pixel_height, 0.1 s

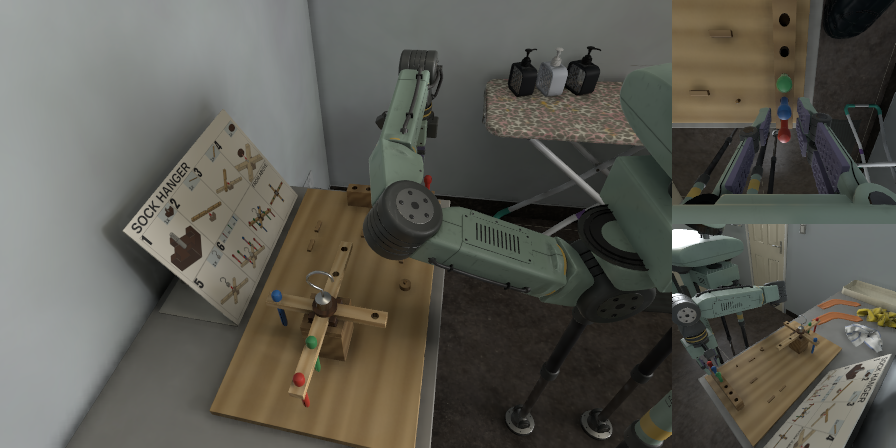R 128 618 800, 0 100 0, 24 0 97, 31. Base. Camera 757, -6 70 72, 100 9 0

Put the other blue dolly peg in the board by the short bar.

R412173127500500500500
